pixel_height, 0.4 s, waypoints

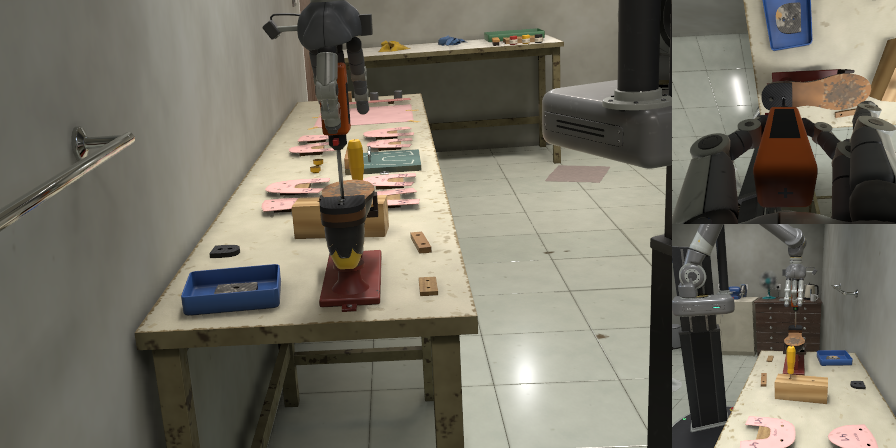R -17 210 1340, -1 100 1, 16 -1 99, 35, tips 0 -30 175, 30 103 174, 0 28 178, -30 100 175. Base. Camera 518, -2 28 96, 100 8 0

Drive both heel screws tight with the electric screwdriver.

R335113310500491499485t500523492i500505496m500462484r500500500 B500500500
